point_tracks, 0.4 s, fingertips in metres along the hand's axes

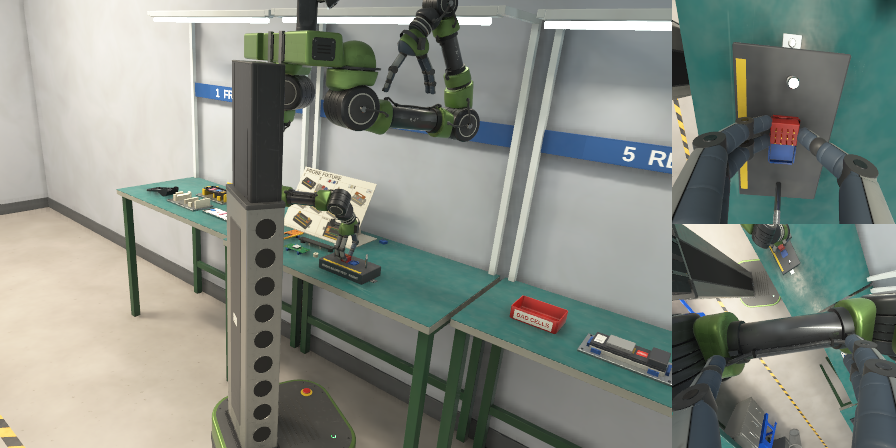R 206 -384 1389, -6 95 32, 90 -8 42, 126, tips 0 -75 146, 12 74 147, -12 74 147. L 40 119 1875, -7 94 32, 64 -20 74, 26, tips 0 22 145, 12 -21 146, -12 -21 146. Base. Camera 1572, 6 -95 -32
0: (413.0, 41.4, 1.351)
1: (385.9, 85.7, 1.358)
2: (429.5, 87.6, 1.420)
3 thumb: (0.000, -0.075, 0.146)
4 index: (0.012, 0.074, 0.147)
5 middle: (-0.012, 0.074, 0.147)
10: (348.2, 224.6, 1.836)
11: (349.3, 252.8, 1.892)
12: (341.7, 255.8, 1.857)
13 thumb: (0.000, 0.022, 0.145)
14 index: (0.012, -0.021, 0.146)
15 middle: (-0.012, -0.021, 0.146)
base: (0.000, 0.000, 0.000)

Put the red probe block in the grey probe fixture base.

0: (412.9, 41.4, 1.351)
1: (385.8, 85.8, 1.358)
2: (429.4, 87.5, 1.420)
10: (347.9, 226.1, 1.838)
11: (348.0, 254.7, 1.889)
12: (342.8, 256.8, 1.865)
13 thumb: (0.000, 0.018, 0.144)
14 index: (0.012, -0.018, 0.146)
15 middle: (-0.012, -0.018, 0.146)
